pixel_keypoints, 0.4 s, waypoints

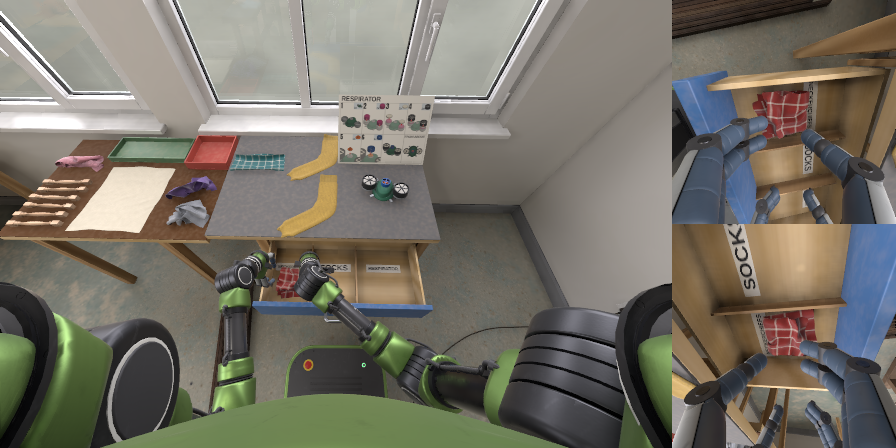R -117 178 876, -25 37 89, -6 92 -40, 35, tips 0 -27 145, 12 25 146, -12 25 147. L -236 178 874, 11 41 91, 18 -90 39, 36, tips 0 28 145, 12 -26 146, -12 -26 147. Base. Head 0 57. Camera 1601, 0 -54 -84

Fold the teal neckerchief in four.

R473550475471551482468577474t500499500i500501500m500500500 L418548478435551482429577475t500501500i500500500m500500500
